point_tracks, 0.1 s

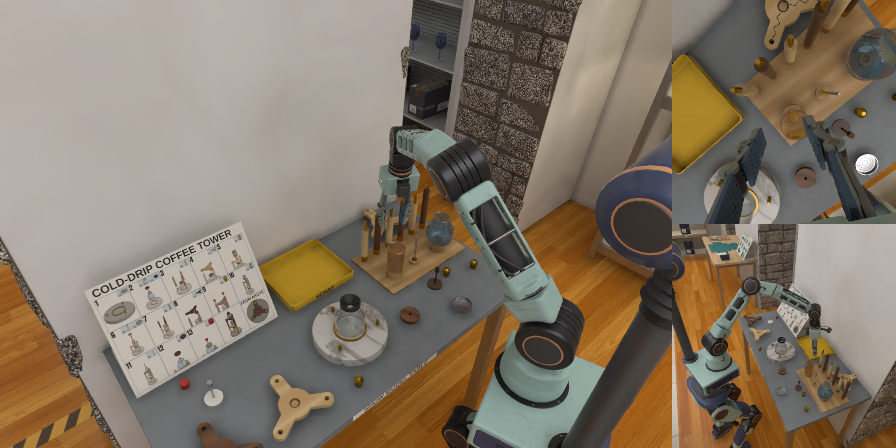R 166 -16 1403, -2 70 71, 97 -15 18, 52. Base. Camera 1846, -1 -78 -62
0: (396.3, 186.4, 1.318)
1: (380.0, 219.2, 1.397)
2: (403.4, 215.5, 1.410)
base: (0.000, 0.000, 0.000)

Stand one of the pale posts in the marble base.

0: (403.5, 174.5, 1.347)
1: (387.1, 205.6, 1.432)
2: (410.7, 203.7, 1.438)
